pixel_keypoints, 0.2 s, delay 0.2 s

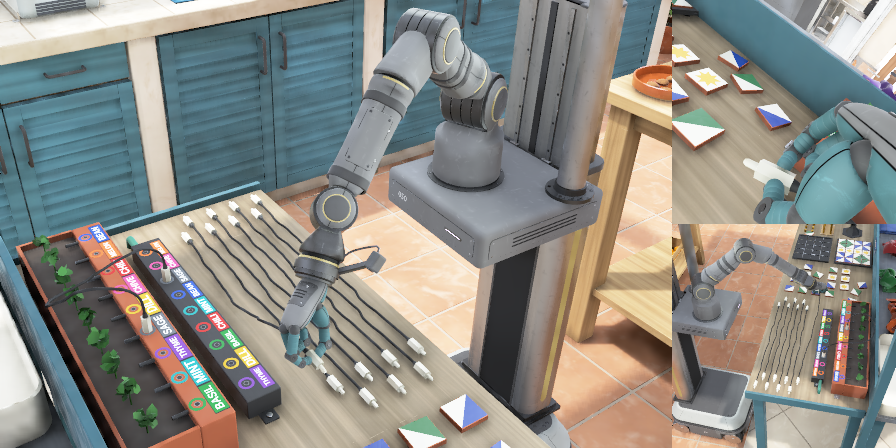R -35 195 1060, 17 94 29, -68 32 -66, 4, tips 15 25 91, 16 46 91, 6 37 54. Base. Camera 841, 0 -84 -54

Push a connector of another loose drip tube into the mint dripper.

R452542447450652468441662469t501511493i502488492m500500499 B500500500
